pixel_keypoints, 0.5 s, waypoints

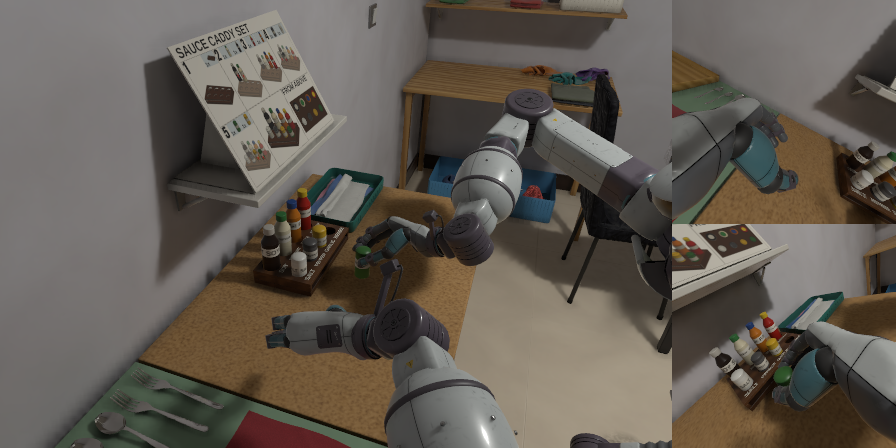R 64 71 1151, -83 52 22, -11 -53 84, 29, tips 22 33 153, 30 82 154, 6 84 155. L -53 176 887, -20 11 97, 97 -14 21, 56, tips 22 -20 153, 30 -96 154, 6 -96 155. Base. Camera 768, 0 -85 -53

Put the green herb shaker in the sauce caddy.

R566467549527514547524503536t500509498i500495499m500495499 L480654502488639501450650502t500500500i501501500m500500500 B500501500
